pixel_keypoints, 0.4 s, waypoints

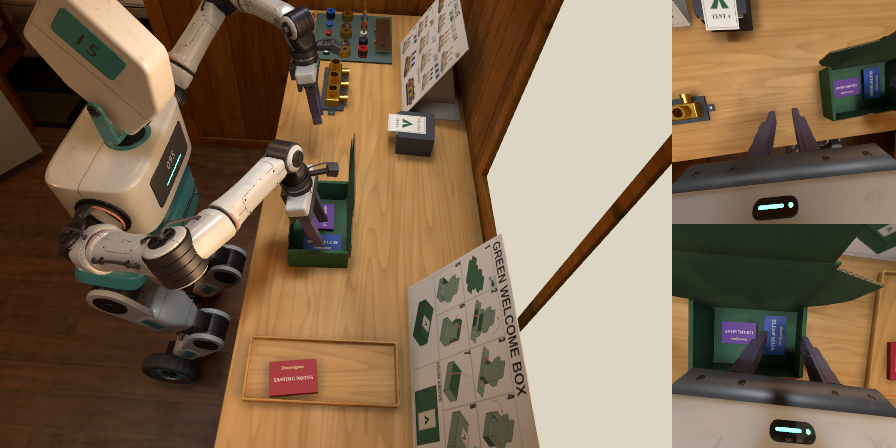R -39 14 1124, 25 59 77, -10 81 -58, 62. L -50 -297 1253, 15 65 75, -4 76 -65, 30. Base. Camera 1029, 2 -58 -81

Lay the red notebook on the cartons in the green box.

R464494452488515459468573442 L473279500 B500500500
